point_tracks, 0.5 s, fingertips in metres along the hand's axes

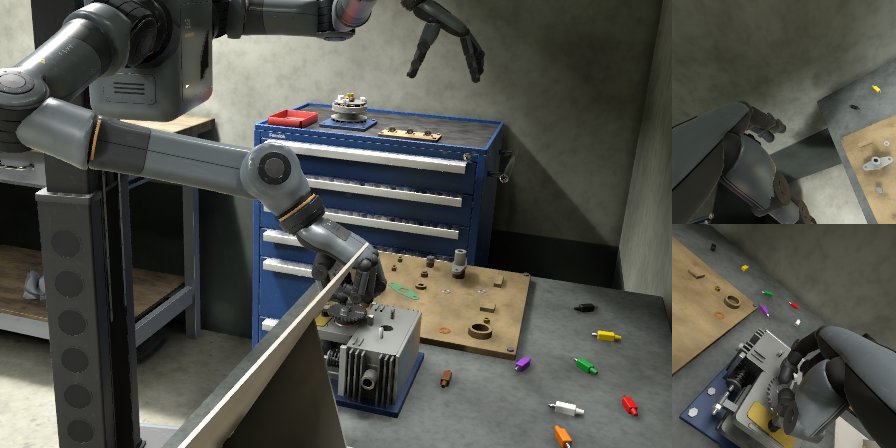R 20 114 1024, 1 94 33, 97 7 -24, 0, tips 17 36 107, 25 56 109, 6 44 67, -13 40 59. L 203 -284 1373, -4 95 32, -99 -7 7, 96, tips 17 13 122, 29 -106 123, 6 -107 125, -18 -107 121. Base. Camera 522, 4 -95 -32
0: (348.7, 223.9, 0.984)
1: (342.0, 303.9, 1.027)
2: (355.9, 305.3, 1.022)
3 thumb: (0.017, 0.036, 0.107)
4 index: (0.025, 0.056, 0.109)
5 middle: (0.006, 0.044, 0.067)
6 ring: (-0.013, 0.040, 0.059)
10: (449.1, 5.7, 1.335)
11: (412.2, 70.5, 1.377)
12: (474.2, 74.0, 1.369)
13 thumb: (0.017, 0.013, 0.122)
14 index: (0.029, -0.106, 0.123)
15 middle: (0.006, -0.107, 0.125)
16 ring: (-0.018, -0.107, 0.121)
base: (0.000, 0.000, 0.000)

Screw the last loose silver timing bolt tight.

0: (347.9, 223.9, 0.990)
1: (345.1, 303.4, 1.033)
2: (349.6, 308.7, 1.014)
3 thumb: (0.018, 0.042, 0.104)
4 index: (0.024, 0.050, 0.106)
5 middle: (0.006, 0.044, 0.064)
6 ring: (-0.013, 0.042, 0.057)
10: (449.5, 6.0, 1.335)
11: (412.5, 70.7, 1.377)
12: (474.6, 74.2, 1.369)
